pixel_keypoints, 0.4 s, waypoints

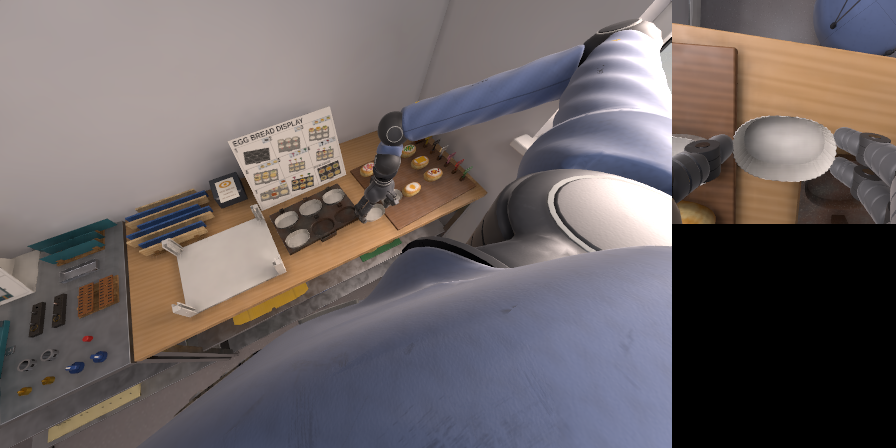R 151 -53 930, -1 50 87, -86 44 -26, 92, tips 0 -59 176, 15 56 178, -15 56 178. Base. Head -31 60. Camera 858, 0 -49 -87

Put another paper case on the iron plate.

R501458483510480483488495485t500503500i500498500m500499500 B500500500
